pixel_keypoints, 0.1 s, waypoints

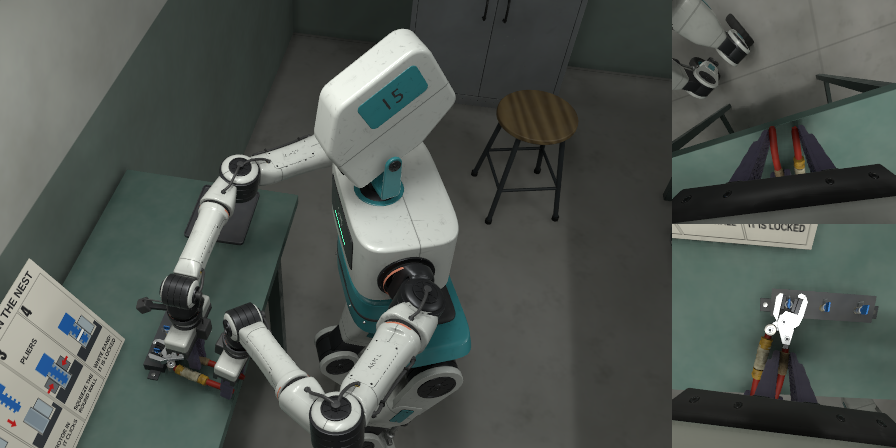R -306 298 1553, -2 65 76, 27 -73 63, 17. L -224 341 1525, -19 61 77, -35 69 -63, 52. Base. Camera 1403, 2 -66 -75

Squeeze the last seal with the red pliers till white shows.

R354656499359706502363695495 L401695500385764492408700509 B500500500
